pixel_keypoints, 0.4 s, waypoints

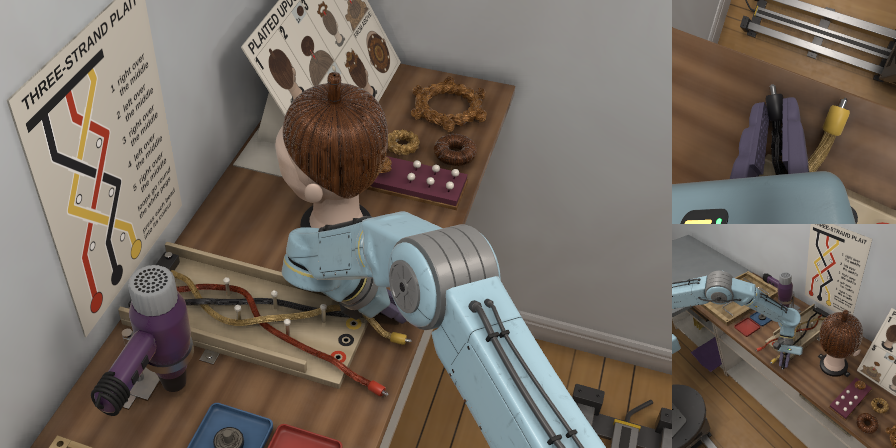R 97 137 1358, 66 45 60, 18 68 -71, 15. Camera 1056, -1 -72 -69

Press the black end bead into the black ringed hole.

R500554482549594482554615485
